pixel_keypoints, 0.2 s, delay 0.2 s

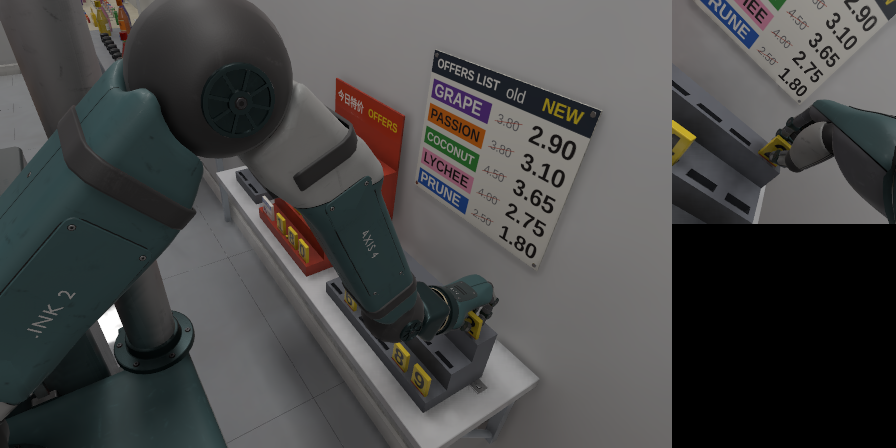R 220 154 704, 34 61 72, 79 -60 14, 5, tips 15 34 125, 24 54 126, 6 55 125. Base. Camera 688, 2 -80 -60

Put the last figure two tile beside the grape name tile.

R624576487630640489639628488t501513496i499493498m500496498 B500500500
